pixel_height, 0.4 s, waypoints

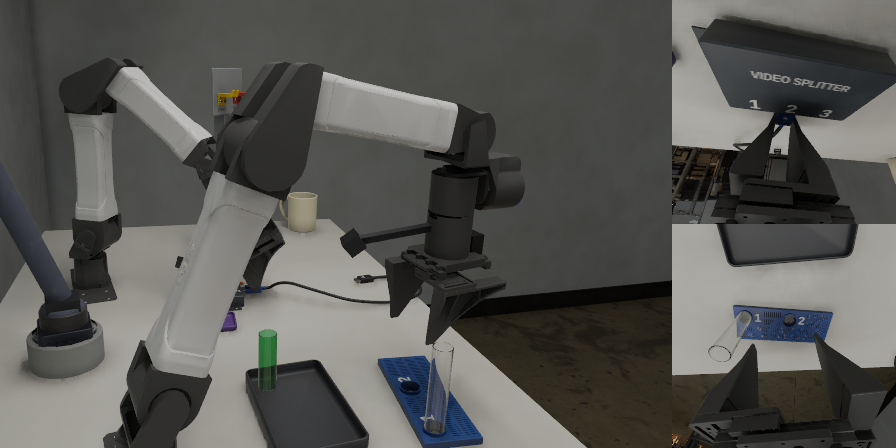R 112 312 656, 0 100 3, -48 -3 88, 75. L -143 412 1004, 44 88 17, -28 -4 96, 20. Camera 432, 1 27 96, 100 -4 0

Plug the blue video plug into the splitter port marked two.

R411321120 L251283021501500499490
